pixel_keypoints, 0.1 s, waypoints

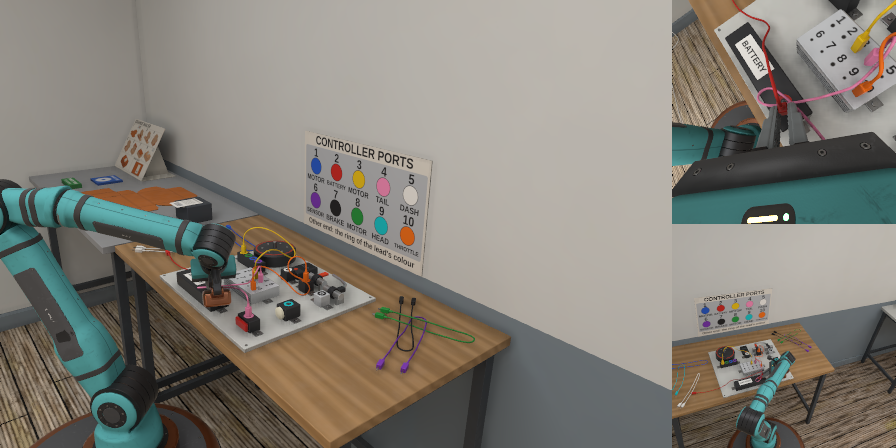R -337 164 1420, -21 51 83, 95 -8 29, 12. Base. Camera 725, 3 -94 -33

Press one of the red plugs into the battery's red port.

R377556510372585511380584509 B500499500
